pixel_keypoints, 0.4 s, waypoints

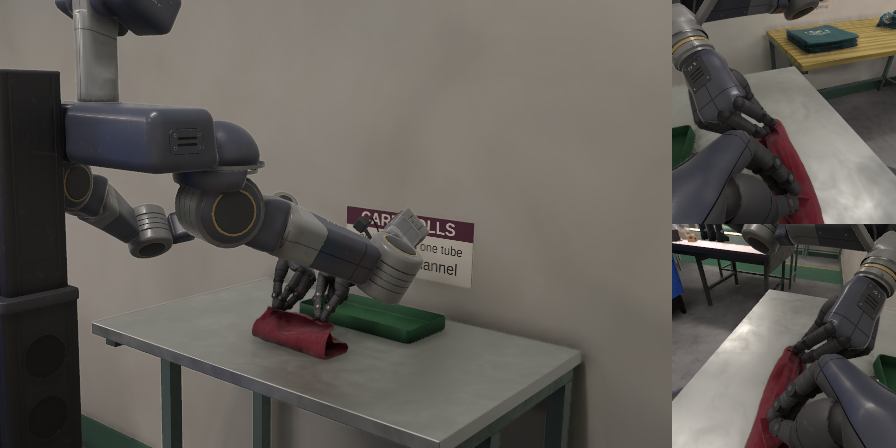R -28 179 1540, -36 90 -26, -75 -11 65, 0, tips 15 40 125, 23 46 124, 7 50 126, -10 43 56, -22 42 51. L -117 166 1614, -36 90 -26, -78 -13 61, 0, tips 14 -39 125, 23 -50 125, 7 -50 127, -10 -43 56, -22 -42 51. Base. Camera 521, 2 -98 -17

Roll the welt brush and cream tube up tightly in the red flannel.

R510554506493637507486634507t501515494i499495498m499490495r500500500l500500500 L468542506443618508452621506t502481493i498506497m498510494r500500500l500500500 B500500500
